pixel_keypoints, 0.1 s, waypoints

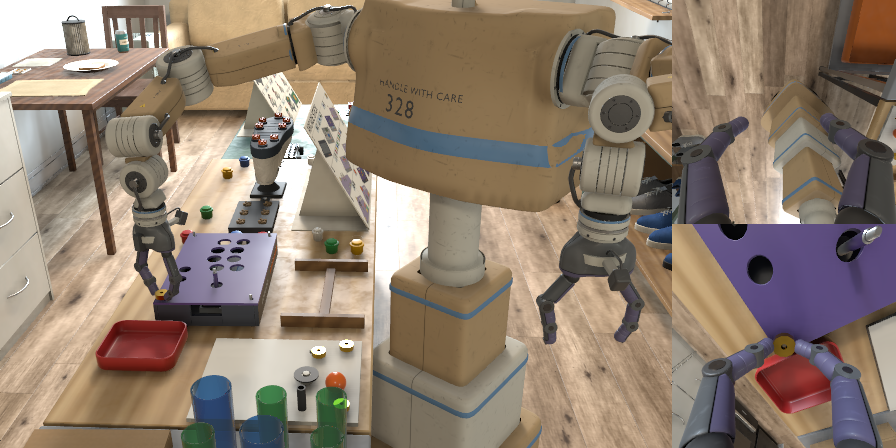R -332 127 1334, 2 90 43, 83 23 -51, 19, tips 0 -18 146, 0 17 146. L 333 145 936, 2 91 42, -100 3 -1, 78, tips 0 48 146, 0 -47 147. Base. Camera 749, -2 -90 -43

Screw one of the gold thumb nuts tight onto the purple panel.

R317514501326593501325602500t500514495i500482493 L759542500709662501785659499t500500500i500499500 B500500501
